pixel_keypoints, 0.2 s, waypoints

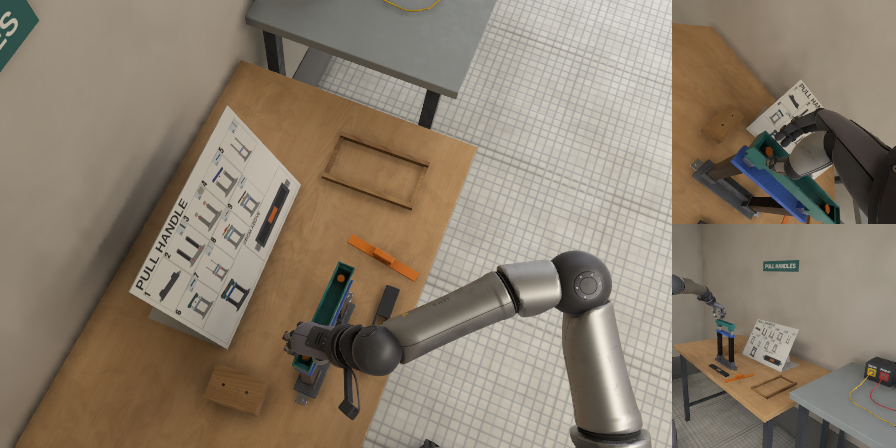R -49 217 1037, -7 39 92, -92 -39 9, 22, tips 10 22 104, 18 57 106, 4 57 105, -8 34 55. Base. Camera 1349, 1 -37 -93

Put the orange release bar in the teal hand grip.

R477655484489694483458672486t503492501i502507500m502508501r500500500 B500500500
